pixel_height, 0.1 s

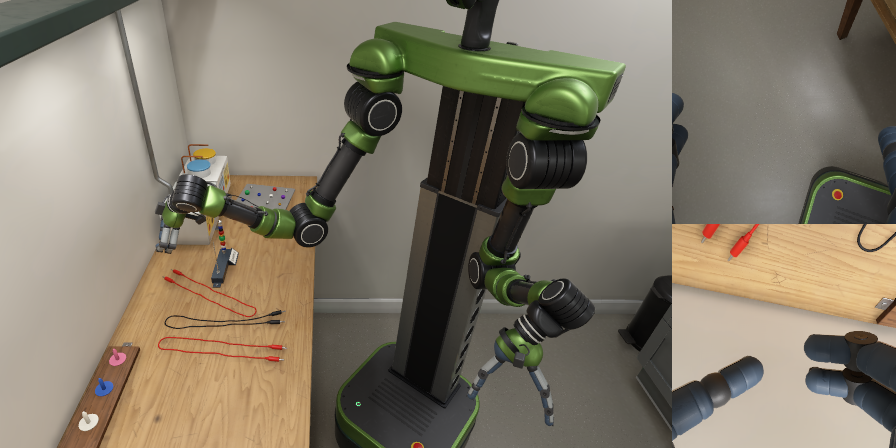R -465 772 973, -44 89 -11, 35 6 -94, 24, tips 0 -21 129, 12 20 131, -12 20 130. L 376 808 525, -10 85 -52, -88 16 44, 126, tips 0 75 145, 12 -74 147, -12 -74 147. Base. Camera 961, 2 58 82, 100 -3 0

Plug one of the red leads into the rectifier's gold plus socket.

R163250153490526495499t500500500i500500500m500500500 L509403152 B500500500
